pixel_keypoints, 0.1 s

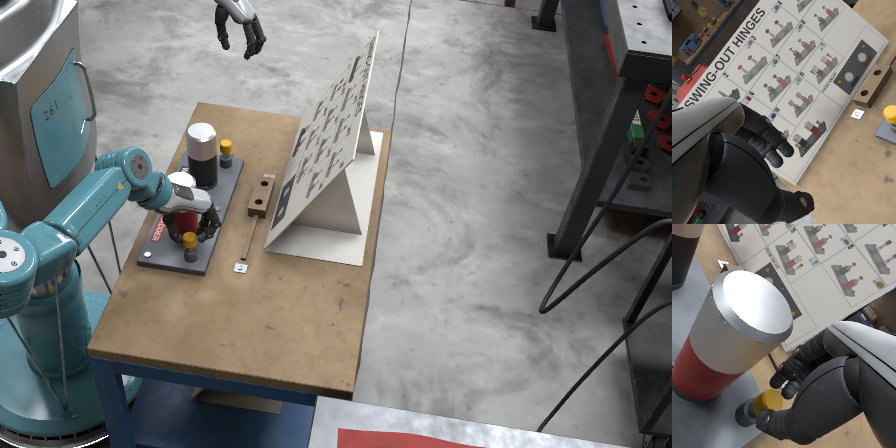R -264 18 1429, -9 69 71, 93 -21 32, 24, tips 15 24 125, 21 64 126, 4 63 125. L -206 -368 1640, -8 71 70, -88 -38 28, 40, tips 15 -19 125, 21 -75 125, 4 -74 125. Base. Camera 1123, 8 -70 -71

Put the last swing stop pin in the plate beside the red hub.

R347435476333513475368503479t500493499i500510499m500511500 L400159500t500500500i500499500 B500500500
